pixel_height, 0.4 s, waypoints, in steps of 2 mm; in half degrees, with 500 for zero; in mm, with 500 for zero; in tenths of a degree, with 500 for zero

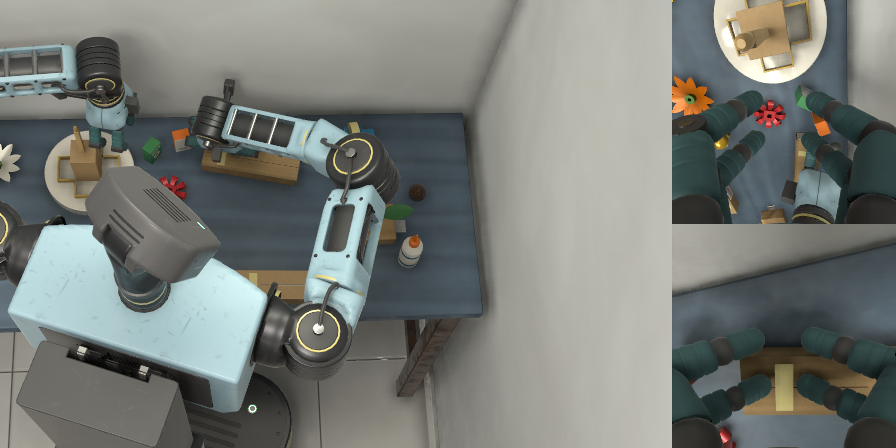R -72 1862 879, 4 96 29, 99 0 -15, 22, tips 19 -20 109, 19 19 109, -19 17 106, -19 -17 106. L -251 1716 823, 0 100 0, 16 0 99, 31, tips 19 24 131, 19 -23 131, -19 -24 131, -19 23 131. Base. Camera 2667, 7 93 36, 100 -7 0

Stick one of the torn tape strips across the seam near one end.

R225139404501500500501t500500500i500501500m500510505r500491505 L115129475500500500500t500500500i500500500m500500500r500500500 B500500500
